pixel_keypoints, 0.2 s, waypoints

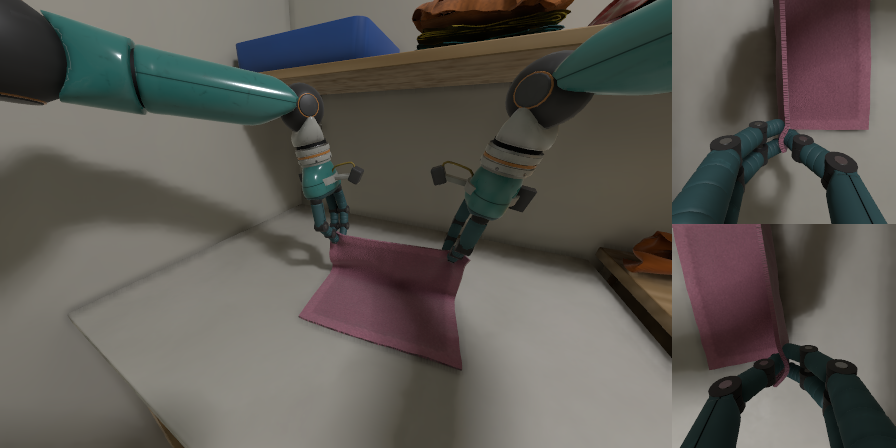R 201 47 378, -11 80 59, 47 -48 74, 0, tips 0 -7 147, 12 6 147, -12 6 148. L -2 20 459, 23 88 41, -46 47 -75, 0, tips 0 6 147, 12 -7 148, -12 -7 148. Base. Head 26 24. Camera 1074, 0 -91 -41

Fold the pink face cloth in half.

R656450465617550482617536491t500513494i500491496m500488495 L478433463493522475498511485t500486493i500511496m500511495
